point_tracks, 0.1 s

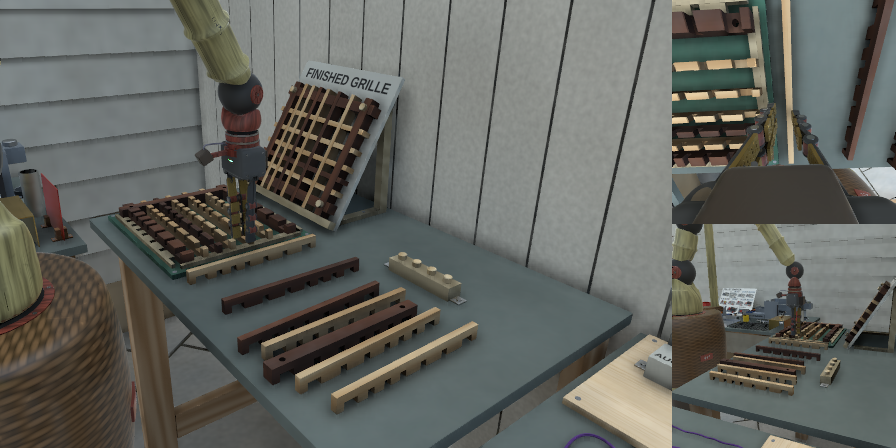R -184 12 1150, -3 92 39, 62 32 -72, 24. Base. Camera 1386, 2 -92 -39
0: (242.6, 172.5, 1.103)
1: (239.3, 225.3, 1.166)
2: (250.2, 232.4, 1.134)
base: (0.000, 0.000, 0.000)

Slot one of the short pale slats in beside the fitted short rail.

0: (244.8, 180.8, 1.102)
1: (241.8, 233.4, 1.164)
2: (252.7, 240.6, 1.132)
